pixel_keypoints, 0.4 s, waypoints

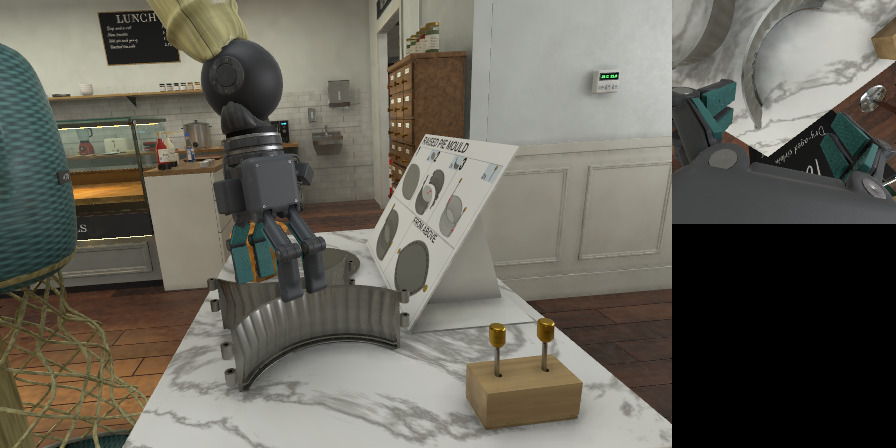R -68 72 459, 15 98 13, 58 2 -82, 112. Camera 316, -6 -96 -26

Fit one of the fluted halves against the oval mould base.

R439420659433544640478559670
